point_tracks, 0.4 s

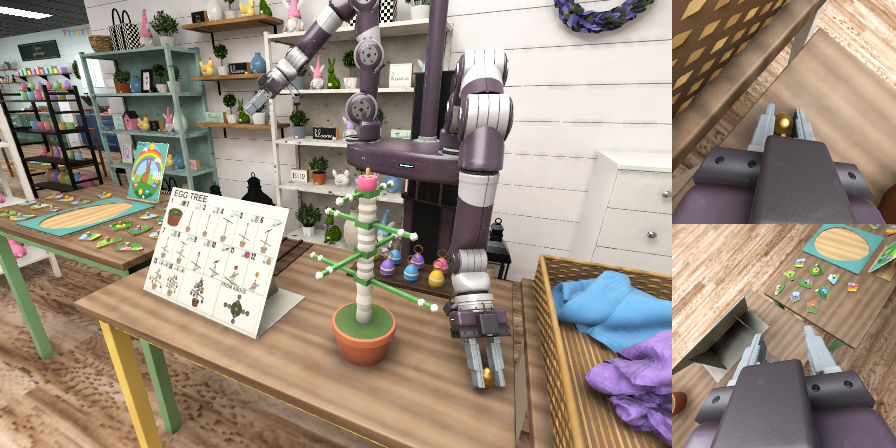R -283 -377 1089, -70 71 2, -32 -35 88, 56. L 279 285 607, 5 95 -31, -100 4 -6, 27. Base. Camera 1269, -1 -93 -36
0: (274.3, 82.0, 1.086)
1: (250.1, 109.0, 1.055)
2: (247.9, 108.0, 1.123)
10: (475.1, 310.7, 0.644)
11: (474.5, 379.1, 0.605)
12: (499.5, 377.5, 0.608)
base: (0.000, 0.000, 0.000)

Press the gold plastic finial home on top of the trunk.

0: (274.3, 82.0, 1.086)
1: (250.1, 108.9, 1.055)
2: (247.9, 108.0, 1.122)
10: (478.0, 286.7, 0.623)
11: (479.4, 355.6, 0.586)
12: (500.1, 354.6, 0.587)
